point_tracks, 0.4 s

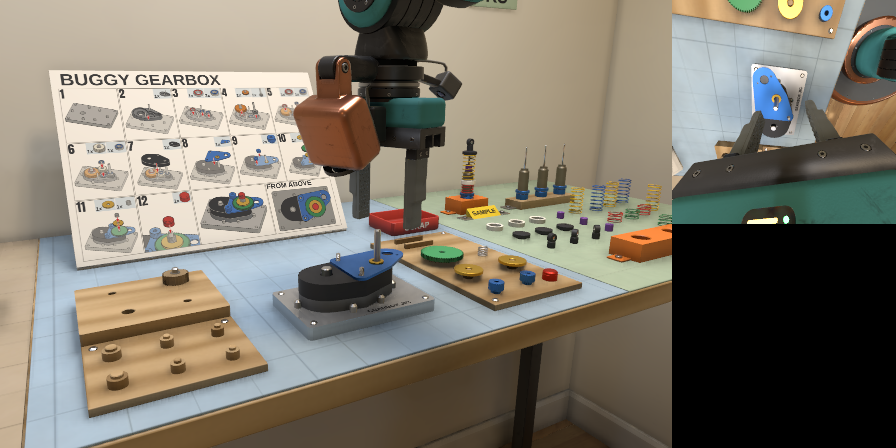R 54 -13 569, 0 97 25, 75 17 -64, 58. Camera 1044, 0 -97 -26
0: (387.5, 97.5, 0.538)
1: (357.1, 205.6, 0.594)
2: (415.0, 216.6, 0.544)

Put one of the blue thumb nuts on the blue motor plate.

0: (456.9, 110.1, 0.551)
1: (422.9, 217.7, 0.594)
2: (480.0, 222.8, 0.571)
